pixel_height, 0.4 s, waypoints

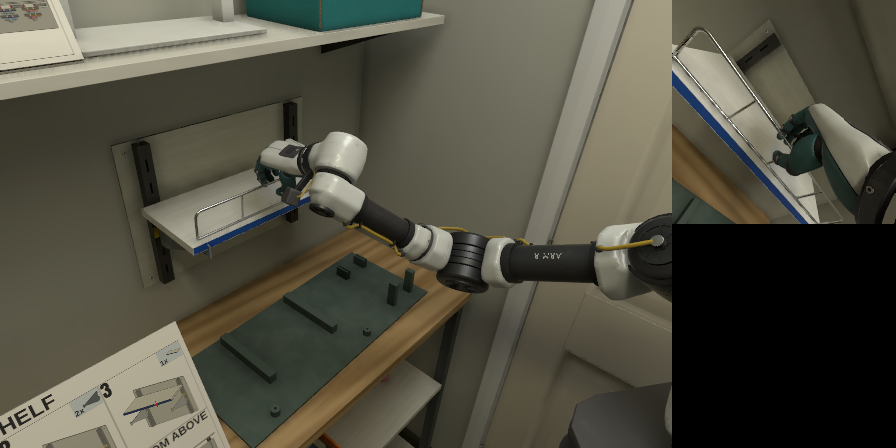R -109 437 840, -20 84 51, -79 -44 42, 18, tips 15 31 124, 22 64 126, 5 63 125, -12 63 121, -27 66 109. Base. Camera 830, 2 53 85, 100 -4 0

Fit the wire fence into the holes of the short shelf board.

R275178416500500500518t500490500i499508500m499509500r500509500l500510500 B500500500
